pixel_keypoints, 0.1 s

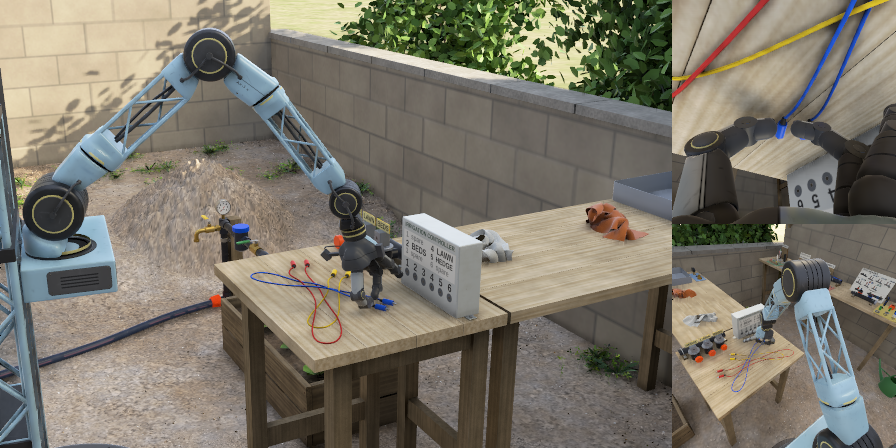R 92 193 2129, 25 92 31, 39 -39 83, 16, tips 0 -21 158, 30 125 157, 0 19 160, -30 125 157. Camera 883, 0 -95 -32

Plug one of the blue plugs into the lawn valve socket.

R525549500534619498539607502t500499500i500500500m500501500r500500500
